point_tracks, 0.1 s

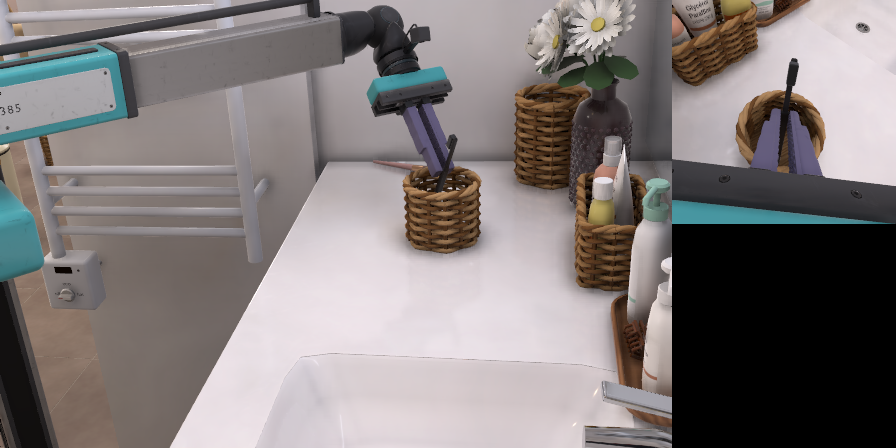R 167 -92 1339, 33 90 -29, -91 23 -34, 11. Camera 613, -8 -91 -42
0: (412.7, 101.3, 1.373)
1: (448.2, 163.4, 1.344)
2: (431.4, 167.4, 1.333)

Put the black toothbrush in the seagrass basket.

0: (413.2, 108.8, 1.378)
1: (445.7, 171.7, 1.347)
2: (434.8, 174.4, 1.340)
